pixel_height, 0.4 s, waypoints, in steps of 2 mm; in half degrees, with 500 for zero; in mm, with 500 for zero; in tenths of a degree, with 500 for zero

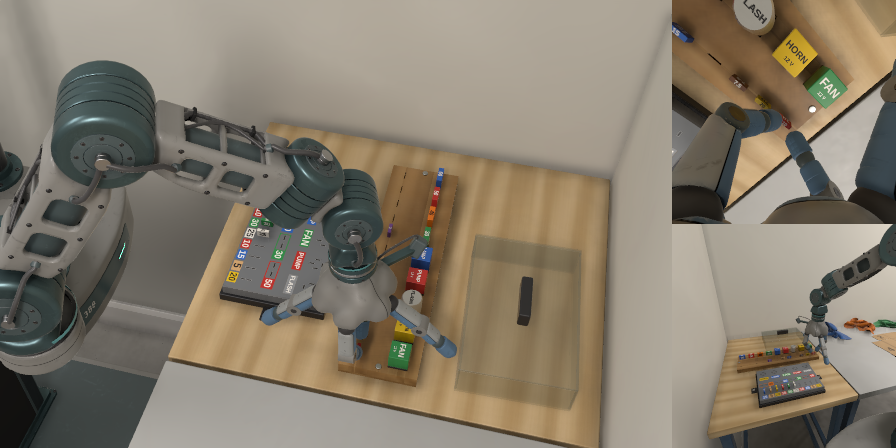R 36 980 651, 6 100 -1, -24 0 -97, 13, tips 0 -16 158, 124 0 138, 0 16 157, -124 0 138. Base. Camera 1833, 1 75 66, 100 -1 0

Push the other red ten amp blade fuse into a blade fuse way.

R357341423500499500501t500499499i501500500m500500501r500500500 B500500500
